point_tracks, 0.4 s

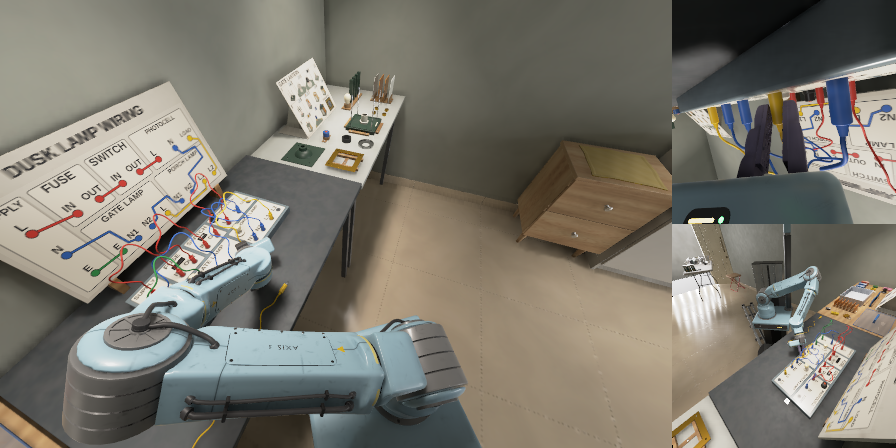R -290 84 752, -47 -12 88, -82 44 -38, 12. Base. Camera 678, 0 -65 -76
0: (248.5, 259.1, 0.647)
1: (247.6, 247.2, 0.758)
2: (237.9, 252.0, 0.746)
base: (0.000, 0.000, 0.000)

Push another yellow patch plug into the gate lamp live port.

0: (248.4, 259.7, 0.648)
1: (249.8, 246.9, 0.762)
2: (235.5, 254.0, 0.745)
